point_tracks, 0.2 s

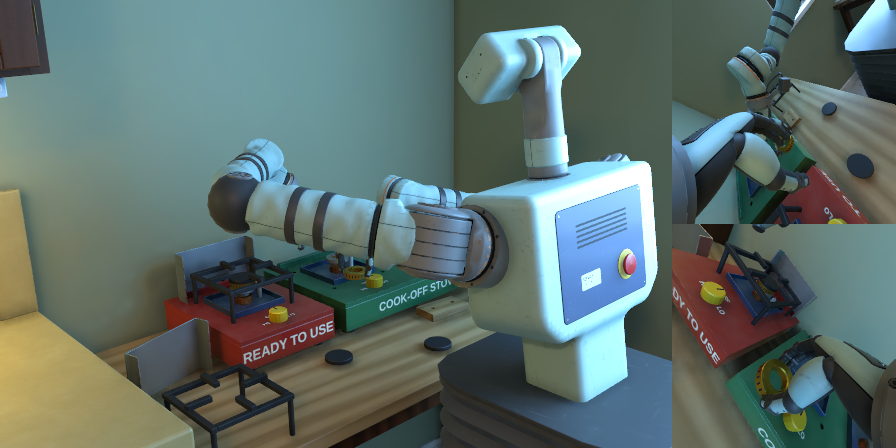R 44 99 1696, 2 96 29, -82 -15 55, 47, tips 13 11 105, 20 70 105, 5 70 105. L -43 34 1558, 7 95 30, -84 22 -50, 50, tips 13 -8 104, 20 -71 105, 6 -71 106. Base. Camera 724, -4 -96 -28
0: (354.5, 215.7, 1.662)
1: (368.2, 271.5, 1.677)
2: (342.5, 265.9, 1.714)
3: (0.013, 0.011, 0.105)
4: (0.020, 0.070, 0.105)
5: (0.005, 0.070, 0.105)
10: (308.8, 182.0, 1.523)
11: (298.4, 244.1, 1.541)
12: (328.4, 236.1, 1.576)
13: (0.013, -0.008, 0.104)
14: (0.020, -0.071, 0.105)
15: (0.006, -0.071, 0.106)
base: (0.000, 0.000, 0.000)

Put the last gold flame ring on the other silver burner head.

0: (348.7, 206.8, 1.705)
1: (359.1, 260.6, 1.726)
2: (339.7, 256.4, 1.755)
3: (0.015, 0.031, 0.101)
4: (0.019, 0.061, 0.105)
5: (0.005, 0.061, 0.103)
10: (308.7, 182.0, 1.523)
11: (298.4, 244.0, 1.541)
12: (328.3, 236.1, 1.576)
13: (0.013, -0.008, 0.105)
15: (0.006, -0.071, 0.105)
